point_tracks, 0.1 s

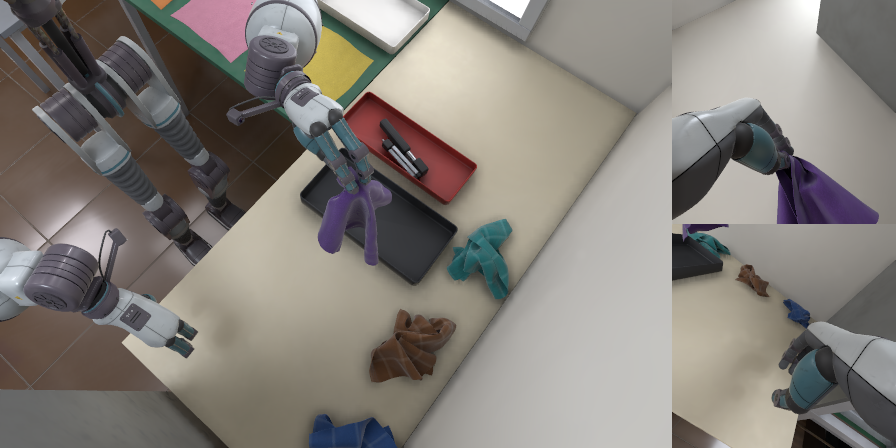R -322 204 920, -1 34 94, 83 53 -18, 39, tips 21 28 153, 30 88 155, 6 88 155. L 26 -70 723, 55 81 20, -30 -3 95, 0, tips 20 -48 154, 31 -63 155, 6 -62 155. Base. Camera 1047, 0 -34 -94
0: (150.4, 317.2, 0.807)
1: (161.2, 317.7, 0.925)
2: (183.8, 334.8, 0.914)
3: (0.021, 0.028, 0.153)
4: (0.030, 0.088, 0.155)
5: (0.006, 0.088, 0.155)
10: (308.8, 111.6, 0.699)
11: (349.6, 178.4, 0.732)
12: (353.9, 177.6, 0.713)
13: (0.020, -0.048, 0.154)
14: (0.031, -0.063, 0.155)
15: (0.006, -0.062, 0.155)
base: (0.000, 0.000, 0.000)

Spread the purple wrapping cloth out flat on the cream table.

0: (150.2, 317.2, 0.807)
1: (161.1, 317.7, 0.925)
2: (183.7, 334.7, 0.915)
3: (0.022, 0.029, 0.153)
5: (0.006, 0.088, 0.154)
10: (301.6, 123.9, 0.690)
11: (339.1, 193.7, 0.721)
12: (342.8, 193.7, 0.702)
13: (0.023, -0.070, 0.147)
14: (0.029, -0.049, 0.150)
15: (0.006, -0.055, 0.152)
